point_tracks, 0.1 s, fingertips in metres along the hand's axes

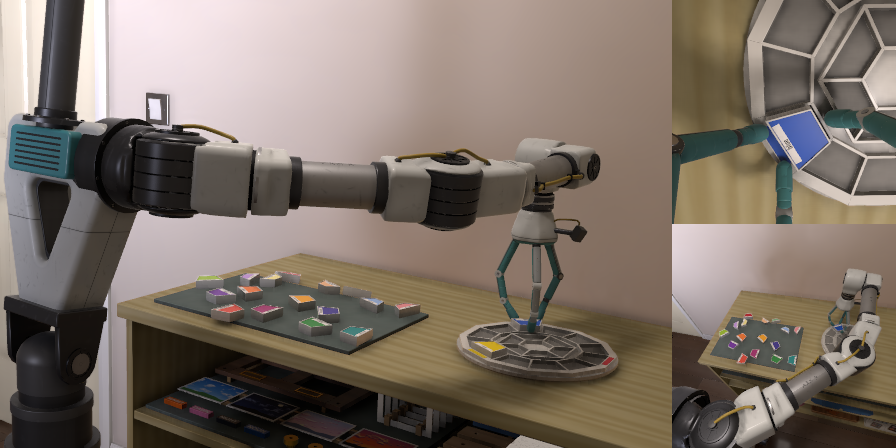R 352 173 1594, -4 98 19, -90 5 -43, 49, tips 0 -23 200, 41 24 200, -19 11 200. Base. Camera 494, 4 -98 -19
0: (531.7, 253.2, 1.572)
1: (541.2, 315.0, 1.609)
2: (511.1, 318.5, 1.580)
3 thumb: (0.000, -0.023, 0.200)
4 index: (0.041, 0.024, 0.200)
5 middle: (-0.019, 0.011, 0.200)
base: (0.000, 0.000, 0.000)

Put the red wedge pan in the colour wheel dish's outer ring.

0: (530.4, 244.7, 1.571)
1: (539.8, 306.6, 1.609)
2: (509.9, 310.0, 1.579)
3 thumb: (0.000, -0.022, 0.200)
4 index: (0.041, 0.023, 0.200)
5 middle: (-0.020, 0.012, 0.200)
